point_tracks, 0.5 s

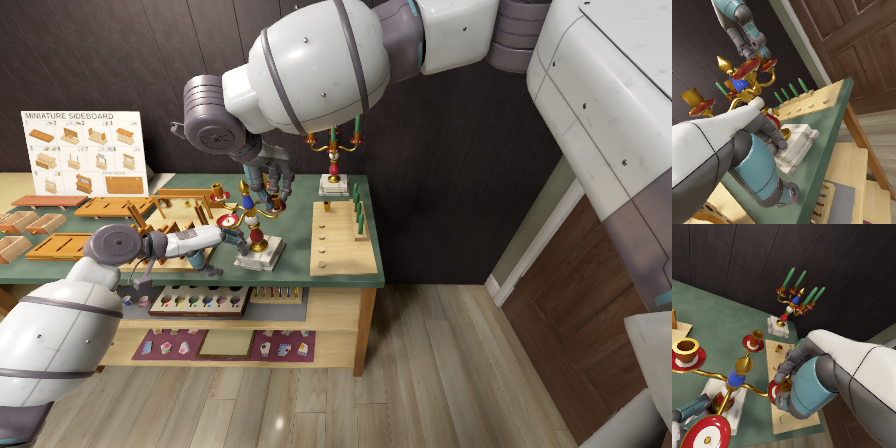R -150 -62 604, -1 77 64, 45 -57 69, 15, tips 19 40 153, 35 73 154, 10 79 155. L -294 101 695, 26 56 79, -69 68 -26, 61, tips 22 -17 153, 30 -99 154, 6 -99 154. Base. Head -24 40. Camera 561, 0 -77 -64
0: (264.2, 149.6, 0.527)
1: (268.1, 201.0, 0.592)
2: (277.1, 193.8, 0.616)
3: (0.019, 0.040, 0.153)
4: (0.035, 0.073, 0.154)
5: (0.010, 0.079, 0.155)
10: (199.0, 237.1, 0.600)
11: (216.8, 270.0, 0.684)
12: (240.2, 248.9, 0.705)
13: (0.022, -0.017, 0.153)
14: (0.030, -0.099, 0.154)
15: (0.006, -0.099, 0.154)
base: (0.000, 0.000, 0.000)
head: (-0.422, 0.690)

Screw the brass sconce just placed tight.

0: (264.3, 143.5, 0.521)
1: (266.5, 197.7, 0.580)
2: (279.2, 187.9, 0.614)
3: (0.020, 0.032, 0.153)
4: (0.034, 0.082, 0.154)
5: (0.009, 0.085, 0.154)
10: (203.0, 240.3, 0.612)
11: (219.0, 273.3, 0.693)
12: (241.4, 253.9, 0.716)
15: (0.007, -0.090, 0.154)
